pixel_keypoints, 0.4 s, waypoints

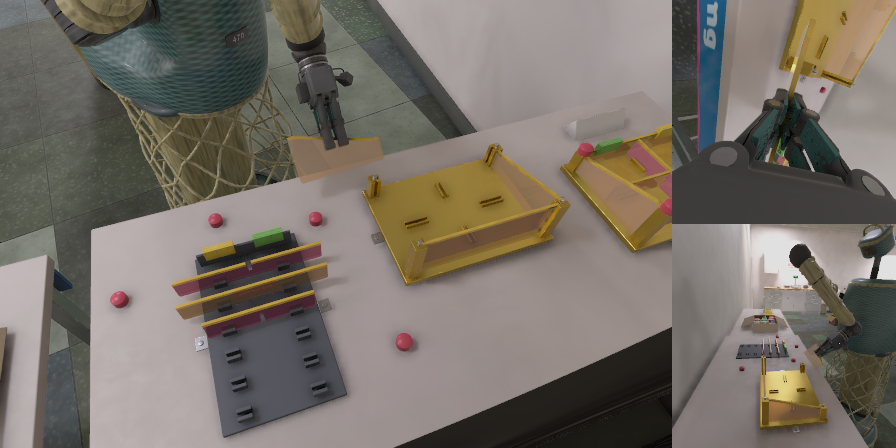R -3 -179 911, 28 96 7, 21 2 -98, 4. Base. Camera 736, -1 -58 -82

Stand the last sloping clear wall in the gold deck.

R497260323514355377518356384 B500500500
